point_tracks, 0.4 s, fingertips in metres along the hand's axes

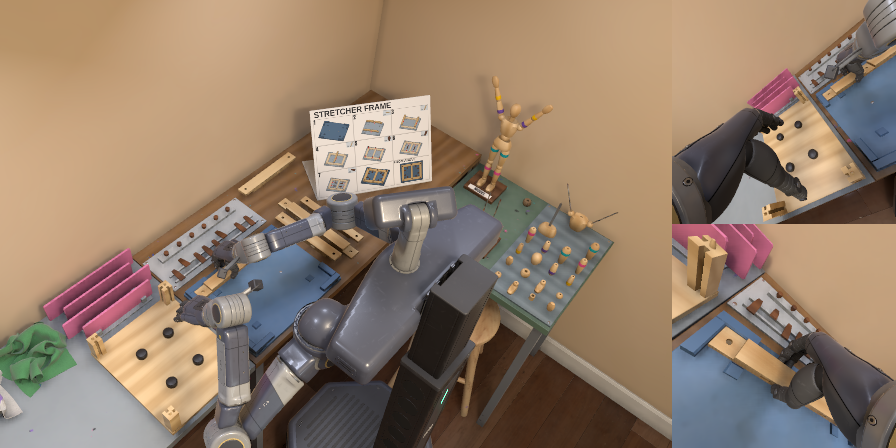R -322 138 1900, -6 61 79, -76 -54 36, 30, tips 15 24 124, 24 69 126, 6 69 125, -10 43 56, -22 42 51. L -314 248 1561, -8 65 76, 76 53 -37, 96, tips 15 12 123, 21 -106 124, 4 -106 125, -13 -107 122, -28 -104 102. Base. Camera 1571, 9 -65 -76
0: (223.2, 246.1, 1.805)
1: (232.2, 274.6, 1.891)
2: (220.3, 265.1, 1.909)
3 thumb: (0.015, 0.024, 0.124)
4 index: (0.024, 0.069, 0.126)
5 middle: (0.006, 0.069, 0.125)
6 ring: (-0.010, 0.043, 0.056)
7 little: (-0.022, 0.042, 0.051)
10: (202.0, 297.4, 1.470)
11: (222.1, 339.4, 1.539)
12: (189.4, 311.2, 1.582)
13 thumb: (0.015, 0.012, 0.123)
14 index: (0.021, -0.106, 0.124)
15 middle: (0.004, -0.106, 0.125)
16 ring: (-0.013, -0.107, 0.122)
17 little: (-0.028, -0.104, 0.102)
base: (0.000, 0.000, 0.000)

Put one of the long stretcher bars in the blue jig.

0: (223.1, 246.7, 1.806)
1: (232.4, 275.3, 1.891)
2: (220.1, 265.5, 1.909)
3 thumb: (0.015, 0.022, 0.124)
4 index: (0.024, 0.071, 0.125)
5 middle: (0.006, 0.071, 0.125)
6 ring: (-0.010, 0.042, 0.057)
10: (201.8, 297.4, 1.470)
11: (222.0, 339.5, 1.539)
12: (189.3, 311.2, 1.582)
